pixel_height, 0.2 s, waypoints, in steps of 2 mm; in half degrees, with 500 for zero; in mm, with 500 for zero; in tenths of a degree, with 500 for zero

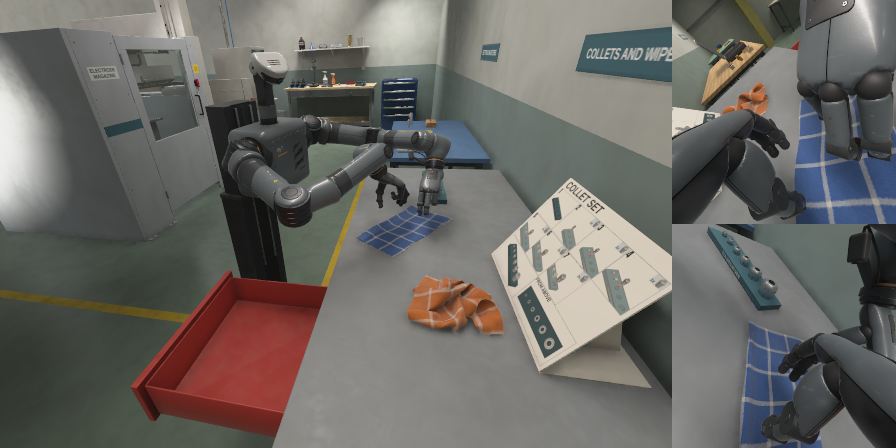R 178 487 1038, -2 100 0, 96 2 28, 58, tips 17 9 123, 27 84 125, 6 84 124, -13 40 67. L 291 487 988, -1 100 0, 33 0 94, 57, tips 17 -10 123, 27 -84 124, 6 -84 125, -13 -40 67. Base. Camera 1430, -2 48 88, 100 5 0

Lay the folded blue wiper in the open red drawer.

R393199474501484500500t500500500i500500500m500500500r500500500 L425209473500518499501t500500500i500500500m500500500r500500499 B500500500
